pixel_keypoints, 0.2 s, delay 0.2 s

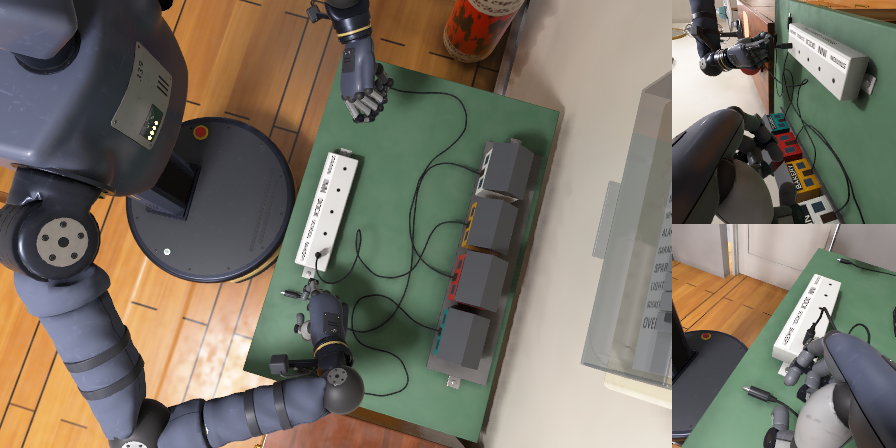R -66 157 997, -43 2 90, 22 -97 13, 11, tips 17 28 107, 18 66 108, 6 43 75, -10 40 66, -21 39 59. L 88 -217 965, 68 42 60, 44 -89 13, 12, tips 17 -28 106, 17 -66 108, 6 -43 74, -10 -40 66, -21 -39 59. Base. Camera 1062, 0 -14 -99

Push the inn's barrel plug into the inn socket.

R494631512463627508465608507t500500500i499500500m500500500r500500500l500500500 L509247507555294509547320508t500501500i500500500m500500500r500500500l500500500 B500500500
